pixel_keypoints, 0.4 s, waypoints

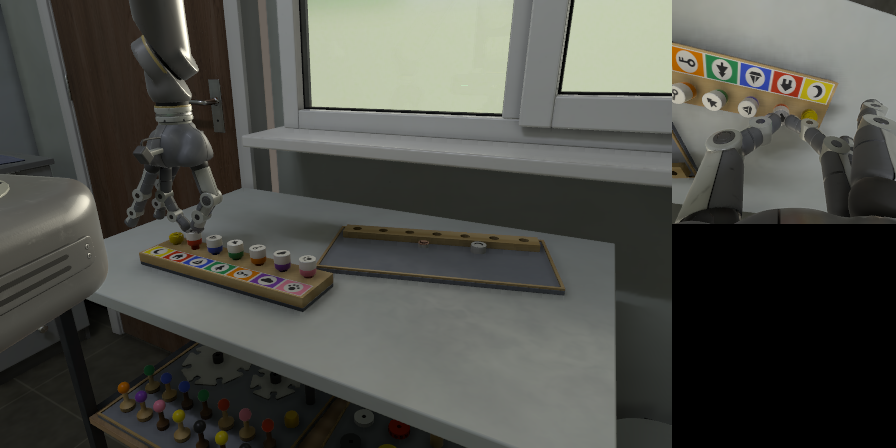R -267 -8 819, 2 94 35, -94 -10 33, 4, tips 0 -16 176, 30 107 171, 0 11 178, -30 95 176. Base. Camera 351, -2 -94 -35

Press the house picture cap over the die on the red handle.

R344399502361497501347495503t500498500i500518486m500505500r500524485 B500500500
